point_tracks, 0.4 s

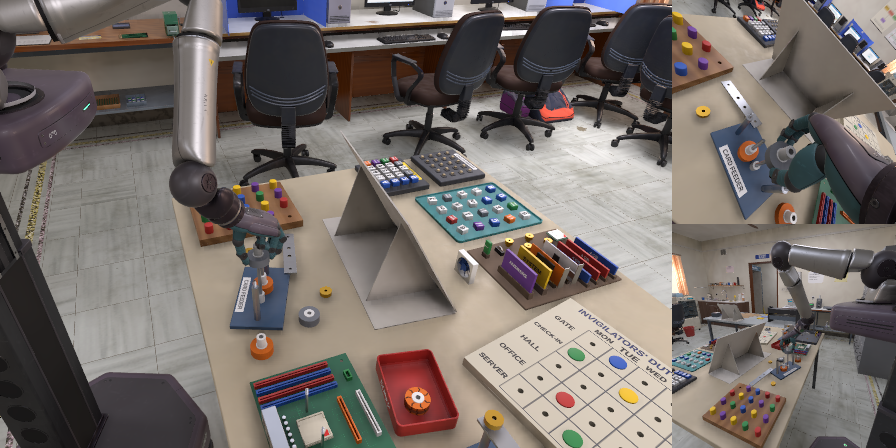R -158 63 964, -5 81 58, 84 -28 47, 37, tips 15 20 125, 24 72 125, 6 71 125, -10 43 56, -22 42 50. Camera 749, 4 -82 -57
0: (254.4, 204.5, 0.894)
1: (244.6, 258.3, 0.951)
2: (270.0, 249.6, 0.977)
3: (0.015, 0.020, 0.125)
4: (0.024, 0.072, 0.125)
5: (0.006, 0.071, 0.125)
6: (-0.010, 0.043, 0.056)
7: (-0.022, 0.042, 0.050)

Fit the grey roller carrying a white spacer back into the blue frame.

0: (254.2, 207.0, 0.897)
1: (248.0, 259.2, 0.957)
2: (266.6, 252.8, 0.976)
3: (0.016, 0.034, 0.122)
4: (0.023, 0.066, 0.124)
5: (0.006, 0.064, 0.123)
6: (-0.011, 0.042, 0.056)
